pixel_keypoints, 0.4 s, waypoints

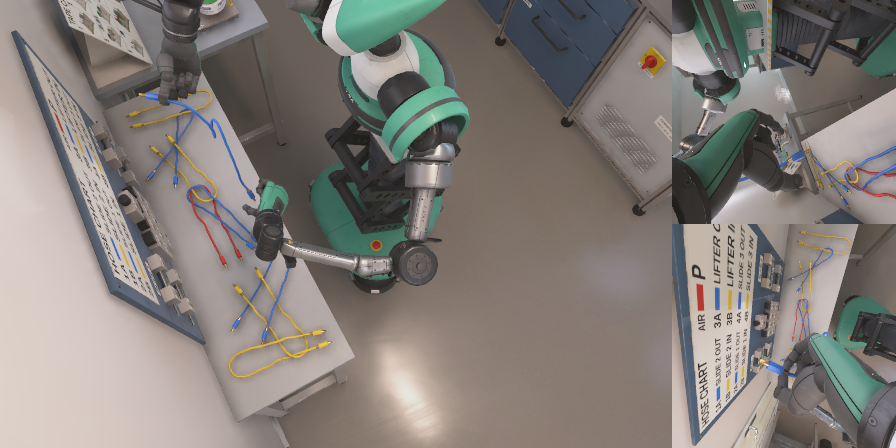R -327 -221 990, -16 99 5, -22 -9 97, 0, tips 19 37 106, 19 52 107, 7 45 63, -10 43 56, -22 42 51. L -194 -71 1309, -63 -25 73, -64 70 -31, 47, tips 15 -4 124, 15 -89 125, 6 -44 74, -10 -40 66, -21 -39 60. Base. Camera 2209, -2 -36 -93

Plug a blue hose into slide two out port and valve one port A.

R338232501328325498329328503t502521486i505480485m500500500r500500500l501499501 L433450506405454515417435511t501486482i501519482m500500500r500500500l500500500 B500500500
